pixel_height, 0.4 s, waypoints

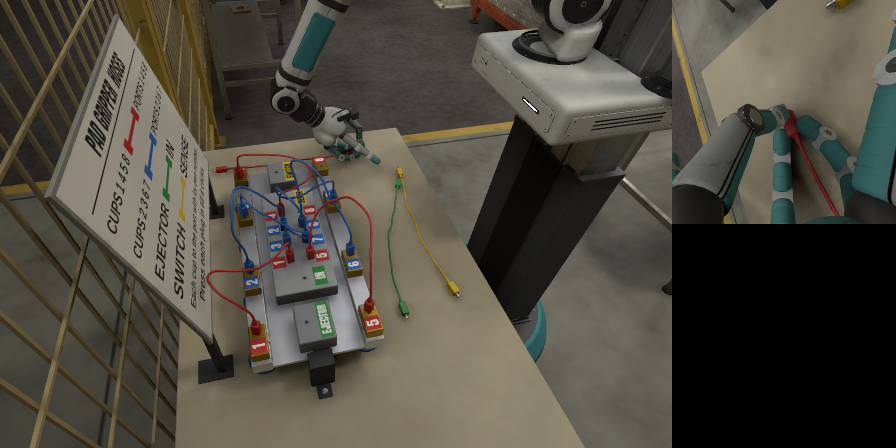R 67 645 896, 71 69 16, -67 73 -15, 15, tips 0 -6 147, 113 -37 129, 13 15 146, -13 15 146, -112 -37 129. Base. Camera 668, 1 73 69, 100 -1 0

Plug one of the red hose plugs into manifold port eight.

R358146022500500499498t500492500i501500499m495496501r505497501l499500501 B500500500
